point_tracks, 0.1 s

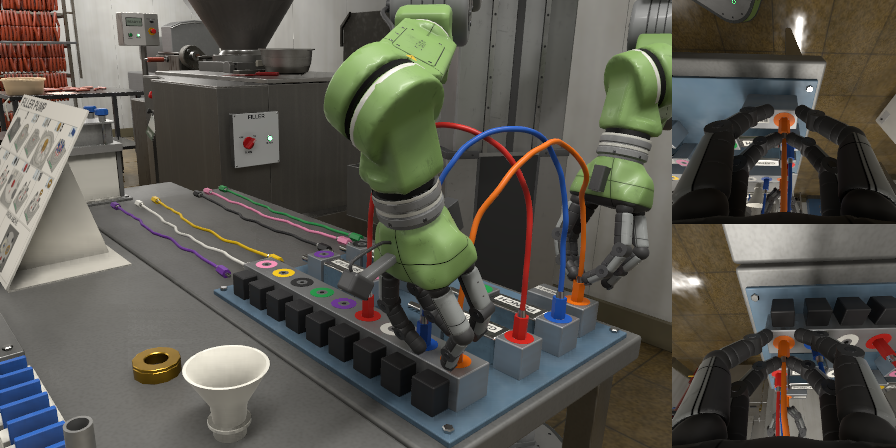R 108 114 581, 28 84 47, -63 -21 75, 23, tips 18 -19 147, 18 19 146, -18 9 146, -18 -10 146. L 325 63 750, -23 97 10, 63 23 -74, 23, tips 18 20 147, 18 -19 147, -18 -9 146, -18 10 146. Base. Camera 355, 0 -96 -29
0: (417.7, 238.6, 0.524)
1: (460.0, 345.3, 0.565)
2: (427.1, 329.8, 0.597)
3: (0.018, -0.019, 0.147)
4: (0.018, 0.019, 0.146)
5: (-0.018, 0.009, 0.146)
6: (-0.018, -0.010, 0.146)
10: (612.8, 181.6, 0.738)
11: (602.9, 277.0, 0.734)
12: (571.4, 267.4, 0.766)
13: (0.018, 0.020, 0.147)
14: (0.018, -0.019, 0.147)
15: (-0.018, -0.009, 0.146)
16: (-0.018, 0.010, 0.146)
base: (0.000, 0.000, 0.000)

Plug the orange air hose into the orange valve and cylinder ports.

0: (418.4, 237.0, 0.524)
1: (460.1, 344.5, 0.564)
2: (426.8, 329.0, 0.597)
3: (0.018, -0.020, 0.147)
4: (0.018, 0.020, 0.146)
5: (-0.018, -0.043, 0.095)
6: (-0.018, 0.042, 0.097)
10: (612.9, 181.1, 0.738)
11: (603.0, 276.5, 0.733)
12: (571.6, 267.0, 0.765)
14: (0.018, -0.018, 0.147)
15: (-0.018, 0.042, 0.097)
16: (-0.018, -0.041, 0.098)
